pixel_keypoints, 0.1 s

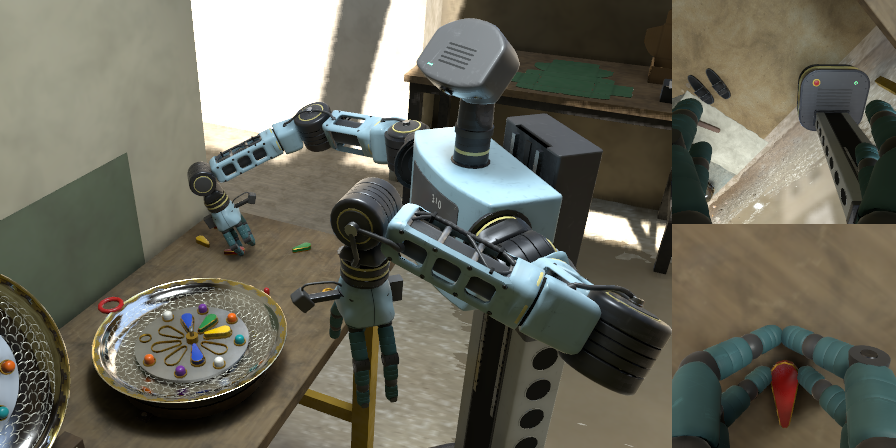R -234 54 1688, 40 74 54, 22 50 -84, 0, tips 19 -8 128, 19 6 127, -19 17 131, -19 -17 131. L 34 178 860, -1 86 50, -27 -49 83, 112, tips 19 66 131, 19 -66 131, -19 -66 131, -19 66 131. Base. Camera 919, 1 -87 -50

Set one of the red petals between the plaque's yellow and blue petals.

R386469489408517492410525488t500501500i500498499m500486495r500514495 L527589500510653500540751500 B500500500
